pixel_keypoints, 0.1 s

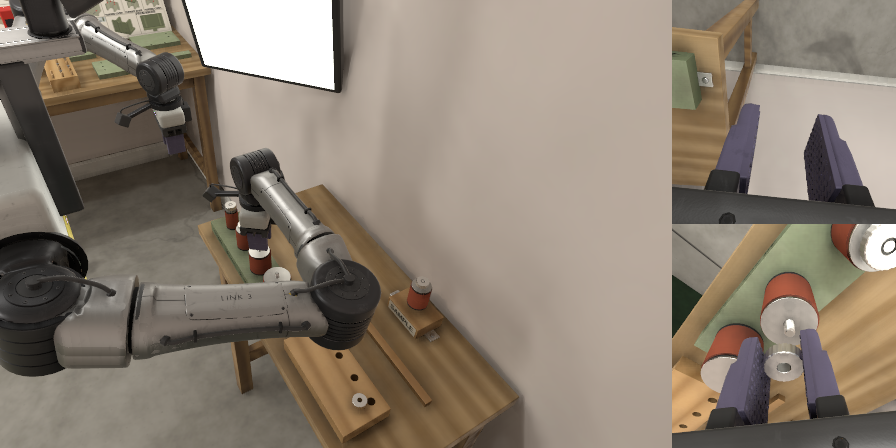R -158 30 1008, -5 74 67, 9 -67 74, 25. L -383 -192 1145, -6 73 68, -46 -62 63, 35. Base. Camera 842, 6 -74 -67

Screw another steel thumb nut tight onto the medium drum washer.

R420455511420531514424513507 L329309500335369500341387500 B500500500
